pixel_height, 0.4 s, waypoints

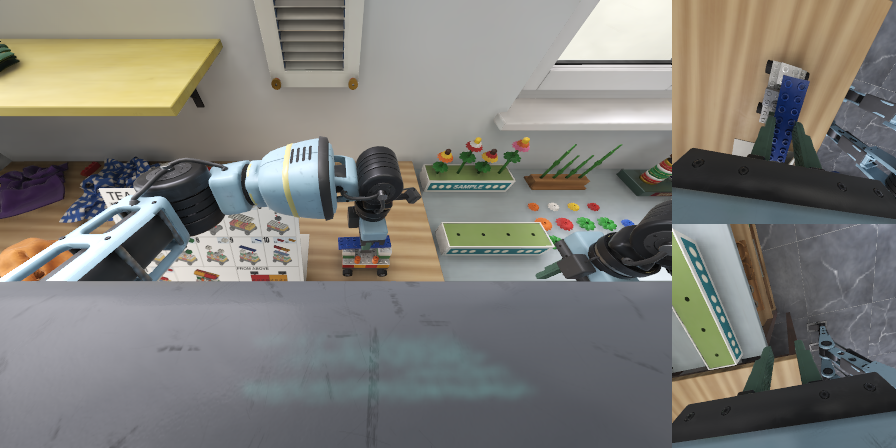R 438 452 146, -1 100 0, 1 0 -100, 30. L 70 470 262, 0 100 -1, 5 -1 -100, 25. Base. Head 0 57. Camera 624, 0 84 55, 100 0 0

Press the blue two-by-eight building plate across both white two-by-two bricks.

R549284172500501499500 L368240128500506500485 B500500500 E500499
